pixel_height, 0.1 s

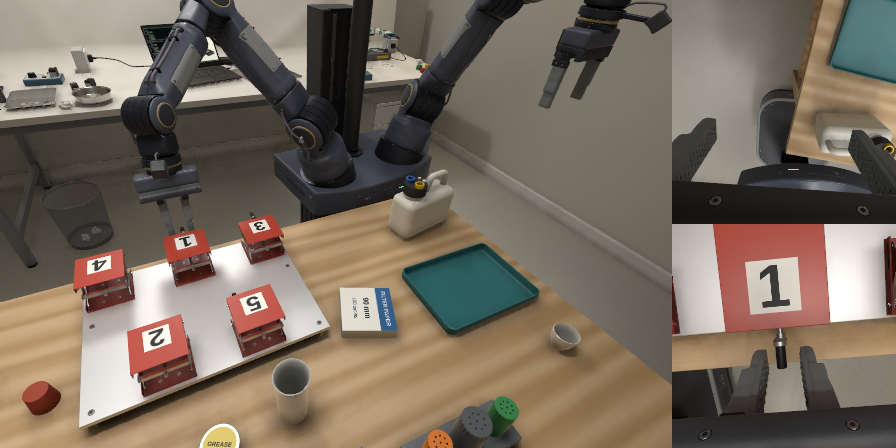R -290 473 559, 13 96 -24, -89 1 -46, 26. L 464 207 703, 0 100 0, -83 0 -56, 110. Base. Camera 556, 4 62 78, 100 -6 0

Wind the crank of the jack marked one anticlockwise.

R180228080500500500500 L562096349 B500500500
